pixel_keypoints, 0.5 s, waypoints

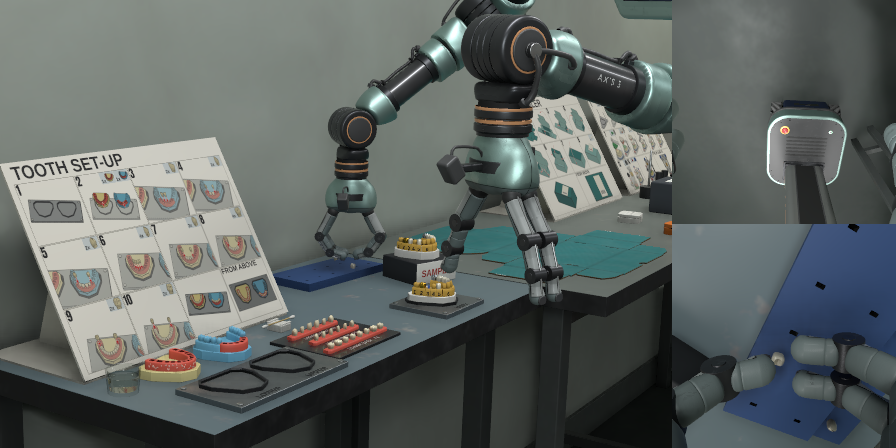R 25 63 1993, -1 98 19, -99 -4 15, 9, tips 0 -14 129, 12 12 130, -12 12 130. L 168 52 1180, -2 98 19, -56 -17 81, 126, tips 0 75 145, 12 -74 147, -12 -74 147. Base. Camera 1293, 2 -98 -19

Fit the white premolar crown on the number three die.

R515453500519552499506550500t500500500i500500500m500500500 L663404500613552500707594500 B500500500
